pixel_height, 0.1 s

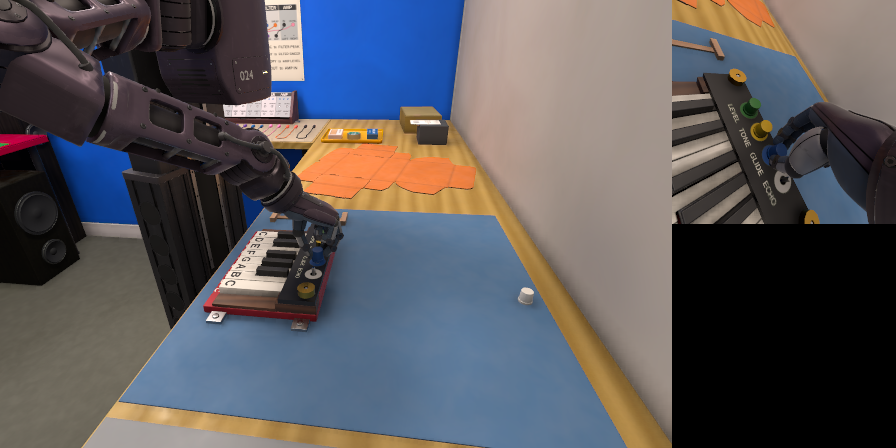R -37 312 514, 1 100 1, 93 -1 37, 13, tips 12 25 104, 20 50 106, 6 51 105, -8 36 47, -18 35 43. Base. Camera 374, -1 46 89, 100 2 0

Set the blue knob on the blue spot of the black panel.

R317249061500500500487t500504499i500498499m500498499r500500500l501499501 B500500500
